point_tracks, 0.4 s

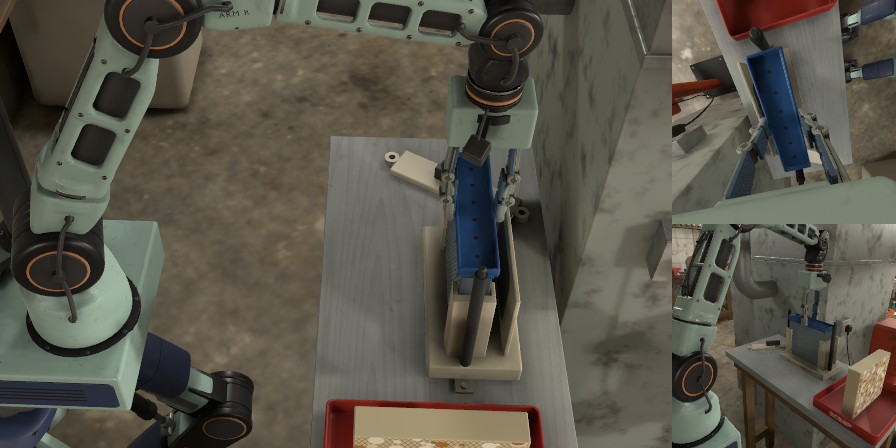R 175 -26 1128, 1 66 75, -100 -3 4, 49. Base. Camera 1032, 0 -67 -74
0: (485.7, 131.9, 1.037)
1: (501.6, 203.0, 1.126)
2: (446.7, 201.3, 1.129)
base: (0.000, 0.000, 0.000)

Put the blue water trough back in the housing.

0: (484.8, 136.0, 1.043)
1: (497.0, 206.4, 1.132)
2: (449.7, 204.9, 1.134)
